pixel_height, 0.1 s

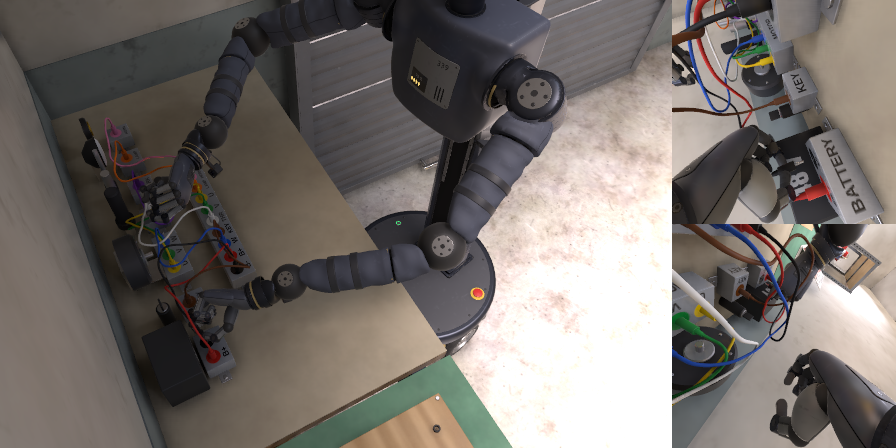R -403 995 733, -90 12 -42, 43 0 -90, 11, tips 17 28 106, 18 65 108, 6 43 74, -10 40 66, -21 39 60. L -284 1130 506, -54 36 -76, 83 6 -56, 2, tips 18 -34 107, 19 -55 109, 7 -45 62, -10 -43 56, -22 -42 51. Base. Camera 1214, 0 82 57, 100 0 0

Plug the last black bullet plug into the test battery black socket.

R141207219500500500501t500500500i500500500m500500500l500500500 L197337075498500494499t502490496i502510495m500500500r500500500l500500500 B500500500
